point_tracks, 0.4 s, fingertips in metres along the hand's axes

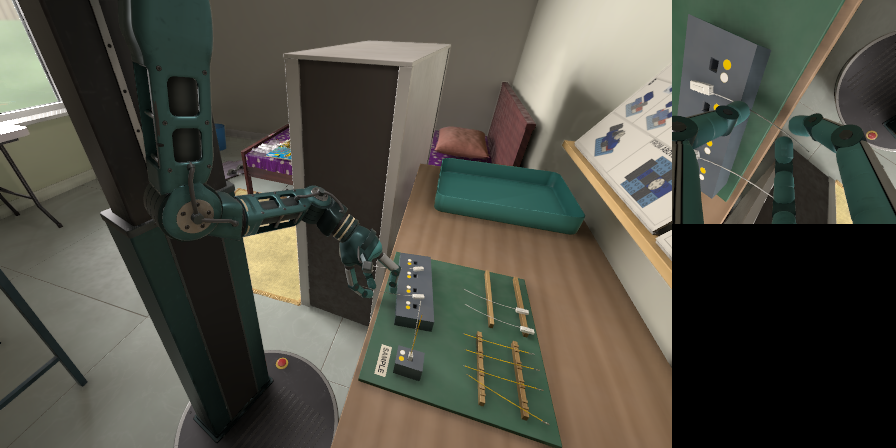R 87 149 725, 32 85 42, -88 10 47, 33, tips 0 -45 152, 12 7 153, -13 7 153. Base. Camera 572, 2 -83 -55
0: (357.5, 244.5, 0.675)
1: (383.1, 286.8, 0.713)
2: (361.8, 286.8, 0.738)
3 thumb: (0.000, -0.045, 0.152)
4 index: (0.012, 0.007, 0.153)
5 middle: (-0.013, 0.007, 0.153)
base: (0.000, 0.000, 0.000)

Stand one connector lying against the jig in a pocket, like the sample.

0: (357.4, 244.5, 0.674)
1: (379.9, 286.7, 0.715)
2: (364.8, 286.8, 0.733)
3 thumb: (0.000, -0.038, 0.152)
4 index: (0.005, 0.003, 0.153)
5 middle: (-0.005, 0.003, 0.153)
